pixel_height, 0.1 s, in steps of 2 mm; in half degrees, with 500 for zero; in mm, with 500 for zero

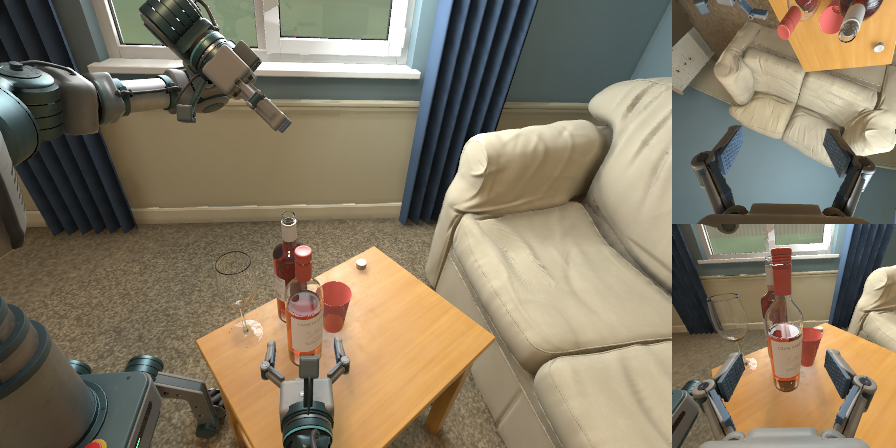R -31 499 340, -10 13 99, 100 0 10, 96. L -73 200 528, 74 63 -22, -5 39 92, 96. Camera 1174, 2 59 81, 100 -4 0

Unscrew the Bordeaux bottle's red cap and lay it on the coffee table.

R305342328500500500500 L284125487500500500500
